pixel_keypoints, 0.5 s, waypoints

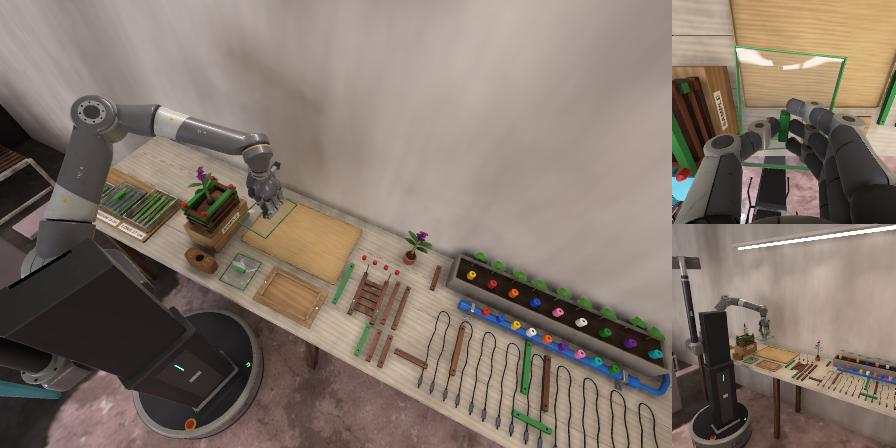R -256 -62 1127, -7 58 81, 87 43 -24, 10, tips 0 -17 176, 30 11 177, 0 16 178, -30 14 177. Base. Camera 1139, 6 -58 -81

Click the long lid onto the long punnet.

R427441500429472498433475501t500505498i500500500m500492497r500498500 B500500428
